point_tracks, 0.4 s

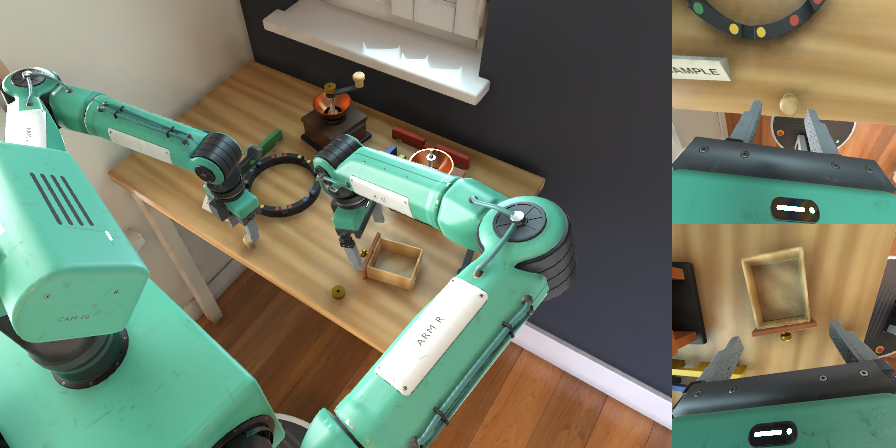R 64 31 1026, 27 66 71, -37 75 -55, 110. L -194 9 1096, 9 61 79, 74 49 -46, 55. Base. Camera 908, -9 -61 -79
0: (352.5, 196.6, 0.941)
1: (378.2, 214.5, 1.061)
2: (355.8, 264.8, 0.990)
10: (228.2, 189.7, 1.001)
11: (254.6, 236.0, 1.079)
12: (231.2, 218.5, 1.113)
base: (0.000, 0.000, 0.000)

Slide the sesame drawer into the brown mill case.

0: (351.4, 198.6, 0.948)
1: (377.3, 216.3, 1.068)
2: (354.4, 266.2, 0.997)
10: (228.1, 189.7, 1.001)
11: (254.5, 236.0, 1.079)
12: (231.1, 218.5, 1.113)
